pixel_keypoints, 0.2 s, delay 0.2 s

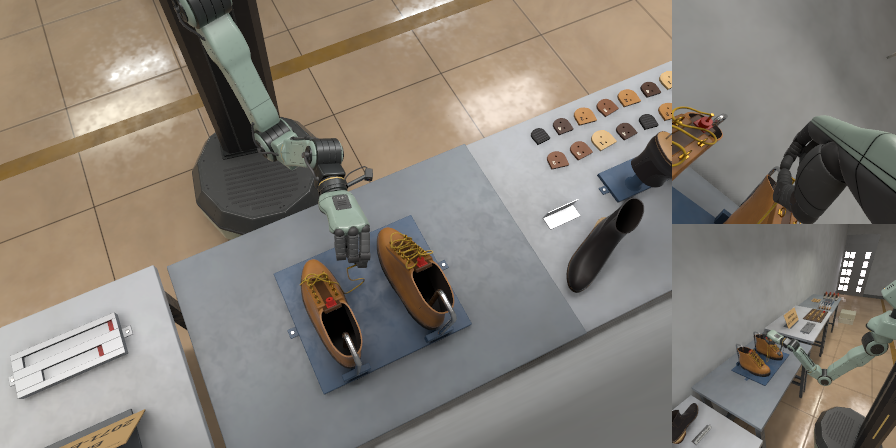R 45 91 1061, 9 96 27, 25 24 -94, 0, tips 22 47 129, 25 65 131, 8 54 79, -14 50 71. Camera 1236, -2 -39 -92

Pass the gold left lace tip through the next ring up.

R496500527498577520501583514t501503498i501496498m500500499r500500500
